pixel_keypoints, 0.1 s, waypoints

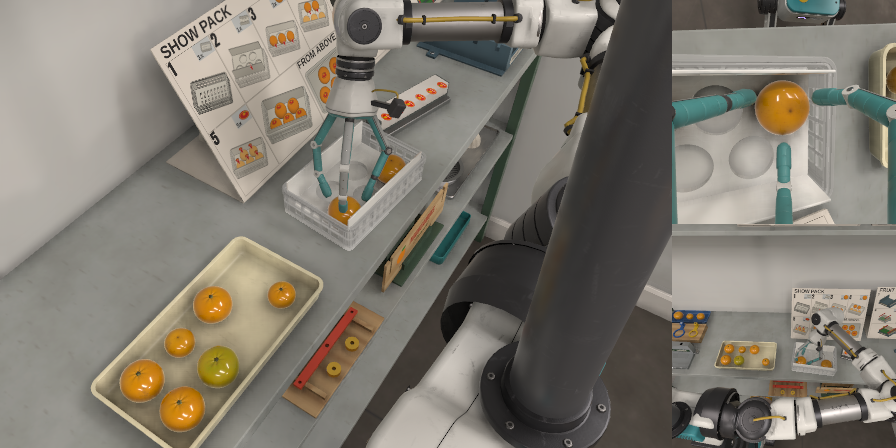R 16 -45 999, -6 90 43, -92 12 -38, 61, tips 0 -37 200, 32 18 199, -32 18 199. Base. Camera 1628, 1 -65 -76

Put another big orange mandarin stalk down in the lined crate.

R485352436501455450456468429t500497500i503501500m498501500 B500500500
